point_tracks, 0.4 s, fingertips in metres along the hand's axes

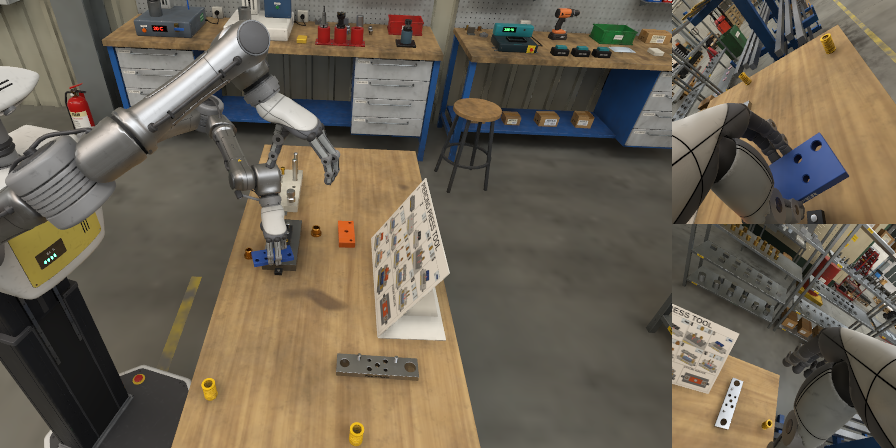R -66 -111 863, -4 78 63, 96 21 -20, 104, tips 9 -10 133, 25 112 135, 7 113 135, -11 113 131. L -192 89 1347, -4 78 63, -31 -61 73, 49, tips 13 -18 134, 27 -84 135, 8 -84 135, -11 -46 60. Base. Camera 1031, 3 -78 -63
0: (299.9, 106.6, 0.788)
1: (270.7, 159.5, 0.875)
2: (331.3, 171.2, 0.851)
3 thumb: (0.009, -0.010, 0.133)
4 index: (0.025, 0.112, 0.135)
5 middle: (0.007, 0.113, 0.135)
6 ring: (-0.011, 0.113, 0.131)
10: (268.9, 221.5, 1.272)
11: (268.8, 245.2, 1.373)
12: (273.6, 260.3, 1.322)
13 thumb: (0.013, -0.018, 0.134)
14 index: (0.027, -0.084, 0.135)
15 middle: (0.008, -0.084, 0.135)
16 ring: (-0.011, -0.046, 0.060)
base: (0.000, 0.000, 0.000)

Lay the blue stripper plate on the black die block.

0: (299.6, 106.5, 0.787)
1: (270.5, 159.4, 0.875)
2: (331.1, 171.1, 0.850)
10: (271.4, 211.0, 1.295)
11: (269.0, 237.2, 1.387)
12: (277.8, 247.2, 1.354)
13 thumb: (0.017, -0.061, 0.119)
14 index: (0.024, -0.061, 0.130)
15 middle: (0.006, -0.062, 0.128)
